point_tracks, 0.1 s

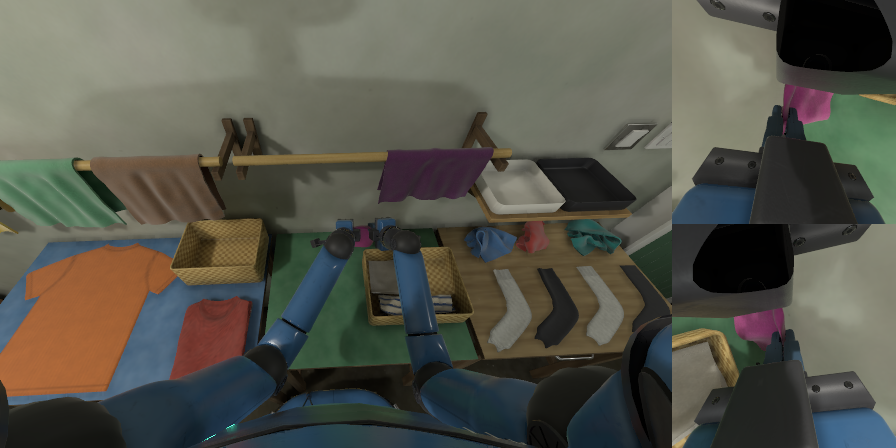R 126 11 886, -25 -19 95, -3 -98 -20, 7. L 44 15 884, 17 -21 96, 4 98 20, 9. Base. Head -3 52. Camera 1626, 0 -62 -78
0: (387.2, 234.4, 0.772)
1: (371.8, 230.1, 0.888)
2: (371.8, 222.5, 0.883)
10: (343.1, 236.2, 0.768)
11: (348.0, 231.4, 0.886)
12: (347.8, 223.1, 0.881)
base: (0.000, 0.000, 0.000)
head: (-0.053, 0.900)

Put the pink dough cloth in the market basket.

0: (394.9, 233.8, 0.774)
1: (378.7, 229.0, 0.890)
2: (378.7, 221.7, 0.885)
10: (351.0, 236.0, 0.770)
11: (355.0, 230.4, 0.888)
12: (354.9, 222.7, 0.882)
